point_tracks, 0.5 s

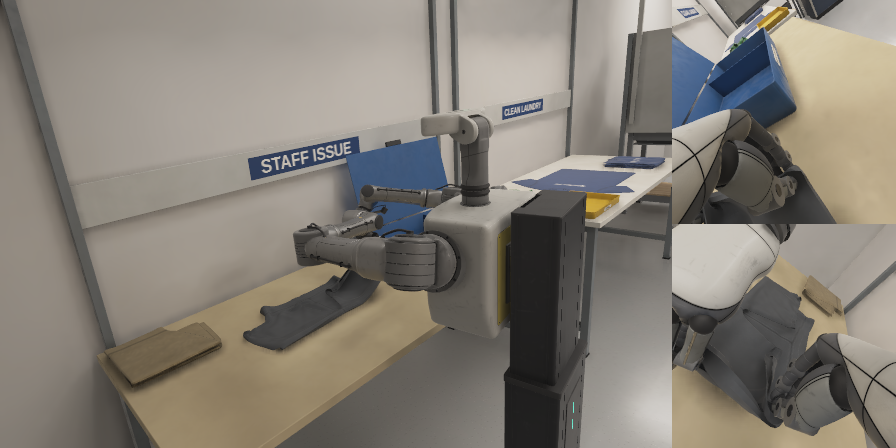R 88 115 1752, 12 95 30, -78 28 -56, 0, tips 18 48 132, 25 60 135, 7 59 135, -11 54 131. L 170 159 1645, 8 96 28, -69 26 -68, 0, tips 18 -46 132, 24 -61 134, 7 -63 135, -11 -59 132. Base. Camera 1549, -11 -95 -29
0: (353.4, 223.5, 1.716)
1: (358.4, 250.6, 1.758)
2: (354.7, 252.2, 1.746)
3: (0.018, 0.048, 0.132)
4: (0.025, 0.060, 0.135)
5: (0.007, 0.059, 0.135)
6: (-0.011, 0.054, 0.131)
10: (378.0, 234.8, 1.612)
11: (378.2, 265.6, 1.638)
12: (381.4, 263.9, 1.652)
13: (0.018, -0.046, 0.132)
14: (0.024, -0.061, 0.134)
15: (0.007, -0.063, 0.135)
16: (-0.011, -0.059, 0.132)
base: (0.000, 0.000, 0.000)

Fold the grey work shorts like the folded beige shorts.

0: (345.7, 213.2, 1.679)
1: (350.5, 241.5, 1.719)
2: (346.8, 243.0, 1.707)
3: (0.020, 0.069, 0.122)
4: (0.023, 0.046, 0.129)
5: (0.006, 0.053, 0.132)
10: (369.2, 225.6, 1.573)
11: (370.3, 257.0, 1.602)
12: (373.7, 255.2, 1.615)
13: (0.020, -0.066, 0.123)
14: (0.022, -0.047, 0.129)
15: (0.006, -0.054, 0.132)
16: (-0.011, -0.057, 0.131)
